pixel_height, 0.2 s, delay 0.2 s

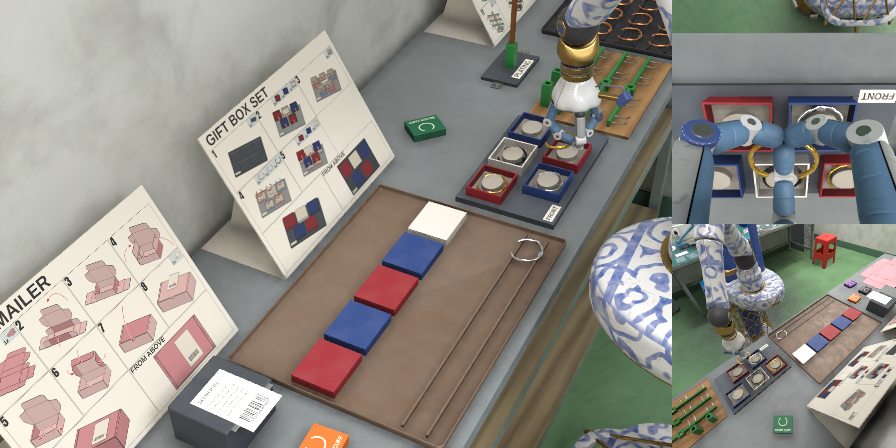R 396 1080 1533, 6 100 -4, -87 3 -49, 3, tips 0 -9 132, 8 4 132, -9 5 132. Base. Camera 1172, -4 63 77, 100 6 0

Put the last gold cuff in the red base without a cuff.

R580132082501500500497t500502498i496500498m504497497 B500500500
